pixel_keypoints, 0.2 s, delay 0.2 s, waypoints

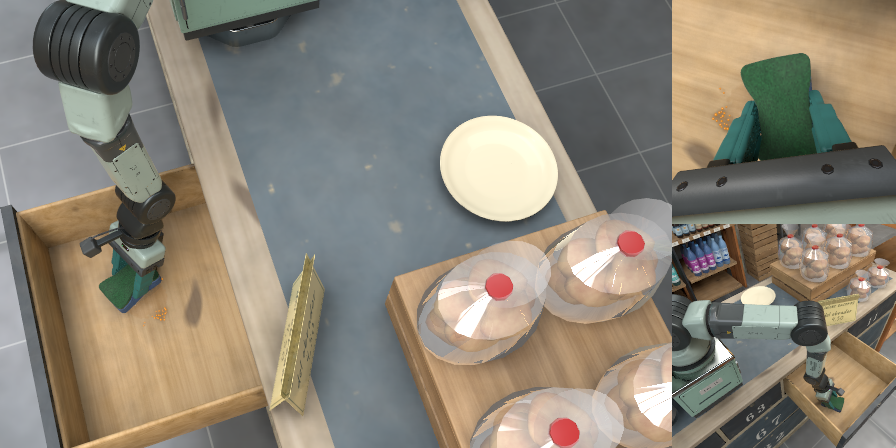R -373 101 1364, -30 66 69, -71 -63 30, 50. Camera 2013, 5 -39 -92

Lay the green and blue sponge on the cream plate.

R303518501306599502284565501
